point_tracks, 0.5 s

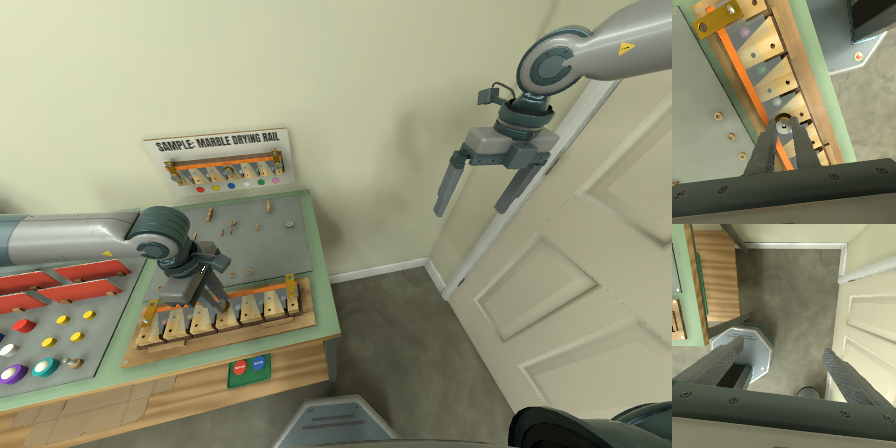R 290 -35 482, 0 70 71, 100 -5 5, 128. L -289 195 555, 0 70 72, -4 72 -70, 23. Base. Camera 598, 0 -70 -72
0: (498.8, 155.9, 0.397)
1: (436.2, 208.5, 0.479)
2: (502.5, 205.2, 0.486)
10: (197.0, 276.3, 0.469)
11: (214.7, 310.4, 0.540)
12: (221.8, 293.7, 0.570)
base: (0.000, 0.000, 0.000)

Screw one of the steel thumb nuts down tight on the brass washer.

0: (498.5, 155.8, 0.397)
1: (435.9, 208.4, 0.479)
2: (502.3, 205.0, 0.486)
10: (197.5, 277.0, 0.471)
11: (214.4, 303.9, 0.554)
12: (223.0, 300.8, 0.559)
